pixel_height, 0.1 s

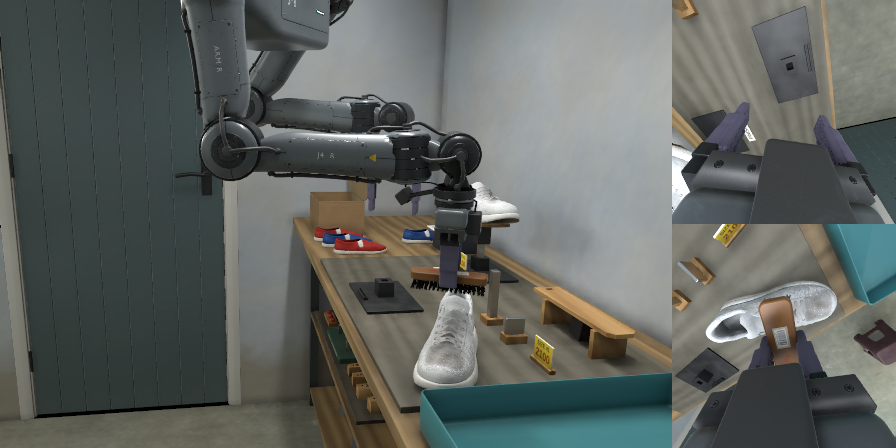R 199 284 929, 1 100 1, -30 1 -95, 35. L 141 236 1334, 0 100 0, -95 0 30, 94. Base. Camera 463, 0 21 98, 100 -2 0

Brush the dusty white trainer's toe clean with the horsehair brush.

R449295152507500498491 L397209223500500500500 B500500500
